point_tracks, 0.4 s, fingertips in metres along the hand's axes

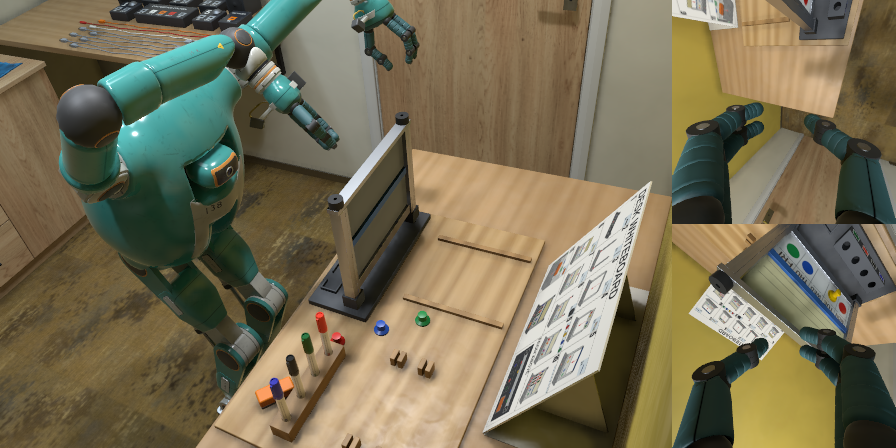R -14 -157 1164, 71 67 20, -7 -22 97, 34, tips 0 -26 145, 12 25 147, -12 25 147. L 137 -362 1370, 52 77 38, -70 13 70, 45, tips 0 31 145, 12 -30 147, -12 -30 146. Base. Camera 980, -14 -75 -65
0: (280.7, 93.0, 1.140)
1: (328.4, 140.4, 1.138)
2: (326.8, 137.8, 1.191)
3 thumb: (0.000, -0.026, 0.145)
4 index: (0.012, 0.025, 0.147)
5 middle: (-0.012, 0.025, 0.147)
10: (370.4, 9.2, 1.325)
11: (386.3, 62.8, 1.393)
12: (409.1, 53.5, 1.348)
13 thumb: (0.000, 0.031, 0.145)
14 index: (0.012, -0.030, 0.147)
15 middle: (-0.012, -0.030, 0.146)
base: (0.000, 0.000, 0.000)

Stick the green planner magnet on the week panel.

0: (280.8, 93.1, 1.140)
1: (328.5, 140.4, 1.138)
2: (326.8, 137.8, 1.191)
10: (370.3, 9.4, 1.325)
11: (386.2, 63.0, 1.393)
12: (409.1, 53.7, 1.348)
13 thumb: (0.000, 0.031, 0.146)
14 index: (0.012, -0.031, 0.146)
15 middle: (-0.012, -0.031, 0.146)
base: (0.017, 0.000, 0.000)
